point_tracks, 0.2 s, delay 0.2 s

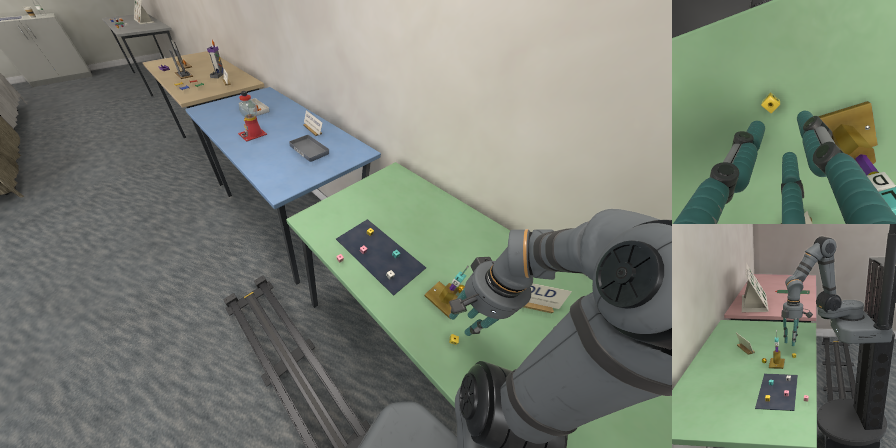R 324 241 638, 2 65 76, -89 -33 31, 39. Base. Camera 731, 0 -68 -74
0: (484.6, 298.5, 0.547)
1: (476.8, 324.3, 0.629)
2: (452.1, 313.7, 0.647)
base: (0.000, 0.000, 0.000)

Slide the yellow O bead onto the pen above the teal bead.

0: (480.2, 309.9, 0.565)
1: (472.8, 334.2, 0.645)
2: (448.6, 325.2, 0.661)
